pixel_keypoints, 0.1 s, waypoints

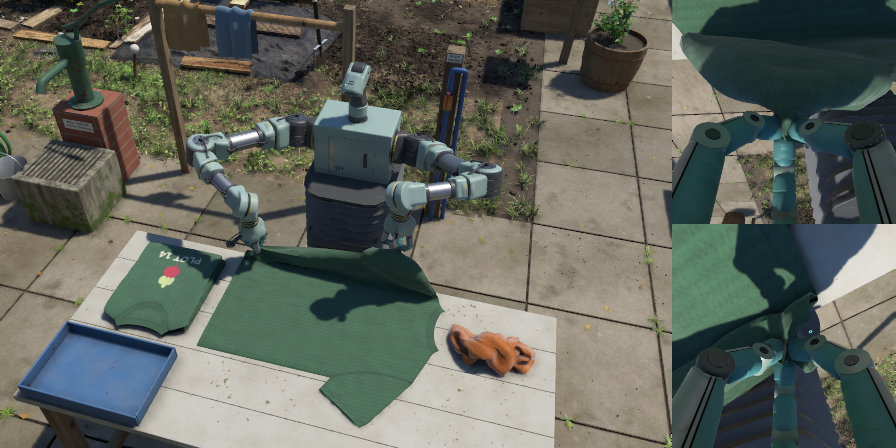R -267 78 2082, 5 58 82, -26 -78 57, 3, tips 0 -8 146, 9 6 146, -7 5 146. L 194 65 1903, 4 61 79, -98 19 -9, 2, tips 0 11 142, 8 -4 142, -7 -3 141. Base. Camera 1523, 1 -73 -68

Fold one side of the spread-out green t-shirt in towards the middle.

R415503501422545496419523506t500531477i464478464m536478463 L563500503554537503568533504t500477485i473515476m527515476 B501501500
